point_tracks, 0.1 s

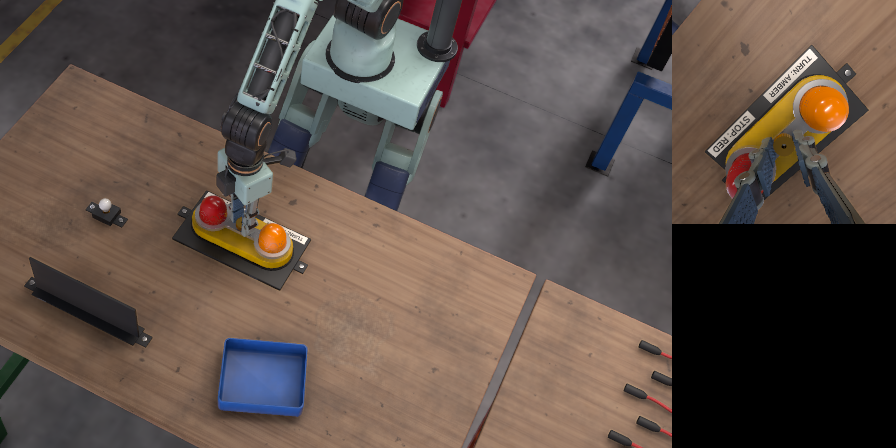R -178 -8 1899, -10 56 82, 57 71 -41, 26. Camera 1646, 10 -56 -82
0: (243.5, 181.5, 1.800)
1: (235.6, 210.2, 1.908)
2: (248.4, 227.1, 1.889)

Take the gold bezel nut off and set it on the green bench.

0: (243.5, 181.0, 1.799)
1: (234.9, 214.8, 1.901)
2: (249.1, 221.9, 1.895)
